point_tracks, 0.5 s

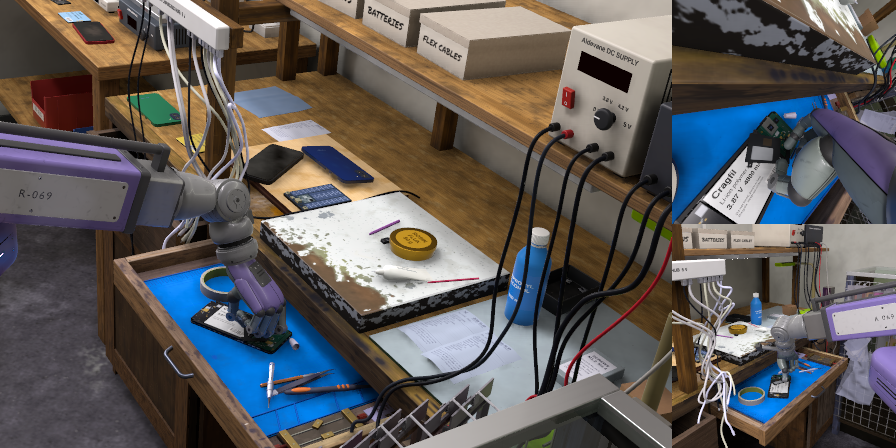R -141 178 1563, -34 84 43, 86 46 -21, 4, tips 18 31 104, 18 64 105, 6 36 87, -9 31 78, -18 32 70. Camera 934, 10 -87 -48
0: (271.3, 272.3, 1.512)
1: (242.3, 329.0, 1.566)
2: (254.6, 336.0, 1.561)
3: (0.018, 0.031, 0.104)
4: (0.018, 0.064, 0.105)
5: (0.006, 0.036, 0.087)
6: (-0.009, 0.031, 0.078)
7: (-0.018, 0.032, 0.070)

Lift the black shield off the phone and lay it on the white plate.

0: (270.5, 274.3, 1.514)
1: (241.5, 330.9, 1.568)
2: (253.8, 337.9, 1.563)
3: (0.017, 0.031, 0.104)
